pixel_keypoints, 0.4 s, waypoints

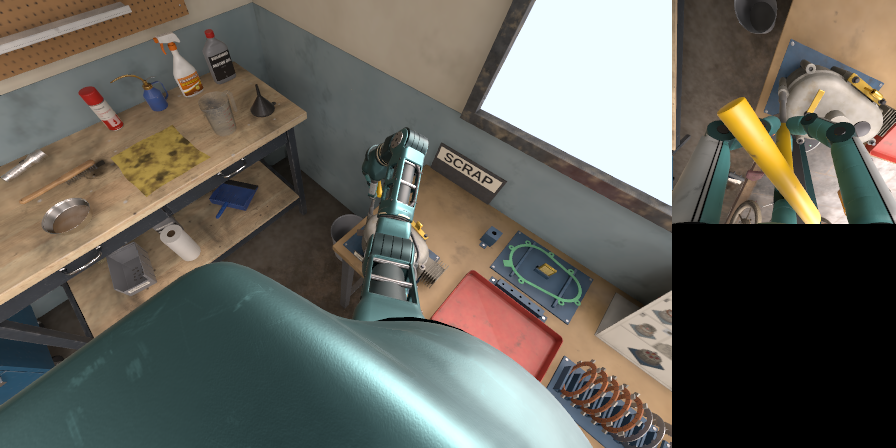R 121 -101 835, 0 52 85, 59 69 -42, 7, tips 0 -13 150, 10 6 150, -10 6 149. Base. Camera 900, 0 -52 -86

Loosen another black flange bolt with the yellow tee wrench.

R544407498530446495546451502t500527481i468481470m532481470 B500500500
